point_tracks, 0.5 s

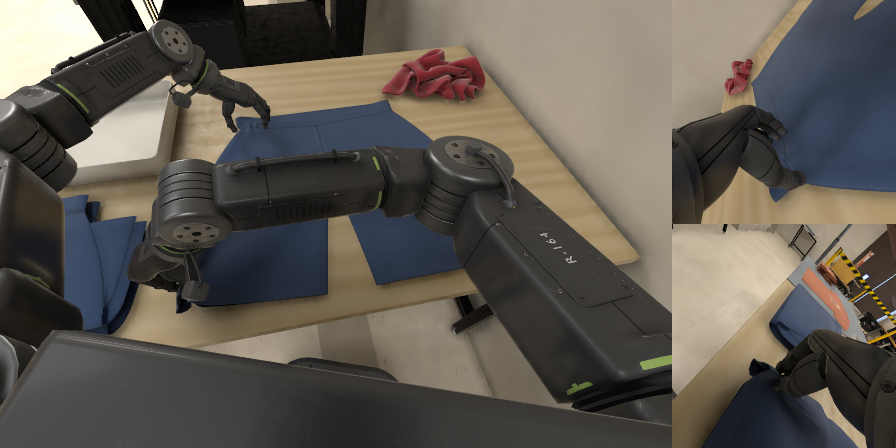R -238 91 425, 0 53 85, -99 9 -5, 0, tips 10 29 105, 18 39 105, 2 40 106, -11 38 102, -23 40 92. L -200 -226 647, -1 49 87, -97 20 -12, 55, tips 12 -5 104, 17 -73 105, 3 -73 105, -11 -73 102, -23 -74 92. Base. Head 8 58. Camera 461, 0 -53 -85
0: (127.7, 247.2, 0.323)
1: (184.3, 282.8, 0.425)
2: (170.8, 284.1, 0.424)
3: (0.010, 0.029, 0.105)
4: (0.018, 0.039, 0.105)
5: (0.002, 0.040, 0.106)
6: (-0.011, 0.038, 0.102)
7: (-0.023, 0.040, 0.092)
10: (232.1, 75.7, 0.543)
11: (231.7, 127.5, 0.643)
12: (264.6, 122.4, 0.652)
13: (0.012, -0.005, 0.104)
14: (0.017, -0.073, 0.105)
15: (0.003, -0.073, 0.105)
16: (-0.011, -0.073, 0.102)
17: (-0.023, -0.074, 0.092)
base: (0.000, 0.000, 0.000)
head: (0.141, 1.013)

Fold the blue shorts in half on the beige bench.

0: (127.6, 247.3, 0.323)
1: (184.2, 282.8, 0.425)
2: (170.6, 284.2, 0.424)
3: (0.017, 0.067, 0.084)
4: (0.014, 0.020, 0.093)
5: (0.005, 0.029, 0.099)
7: (-0.023, 0.041, 0.092)
10: (234.0, 82.6, 0.556)
11: (232.9, 133.8, 0.653)
12: (265.6, 129.1, 0.663)
15: (0.003, -0.074, 0.105)
16: (-0.011, -0.074, 0.102)
head: (0.144, 1.012)
